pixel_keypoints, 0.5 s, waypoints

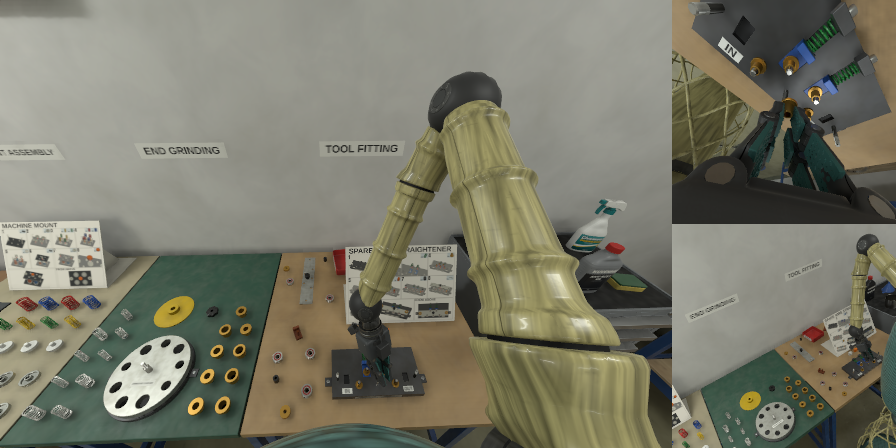R 130 429 644, 23 94 24, 84 -32 44, 12. Base. Head -17 36. Camera 1698, 0 -81 -58

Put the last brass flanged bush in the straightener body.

R536673505542727508547721499 B500500500 E501500
